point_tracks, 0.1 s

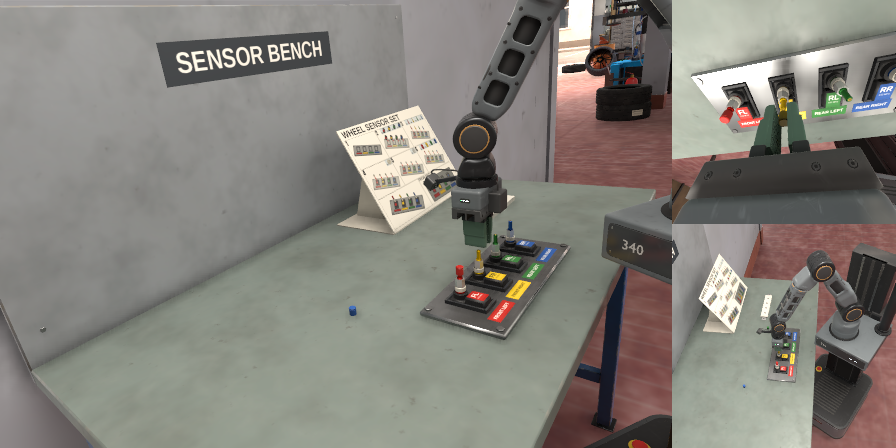R 260 25 813, 13 93 35, 64 -35 69, 12. Base. Camera 435, -13 -93 -34
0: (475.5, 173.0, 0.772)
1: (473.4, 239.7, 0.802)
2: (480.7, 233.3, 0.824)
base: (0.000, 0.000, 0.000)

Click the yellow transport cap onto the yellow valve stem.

0: (475.3, 172.9, 0.771)
1: (474.5, 238.4, 0.806)
2: (479.1, 234.3, 0.820)
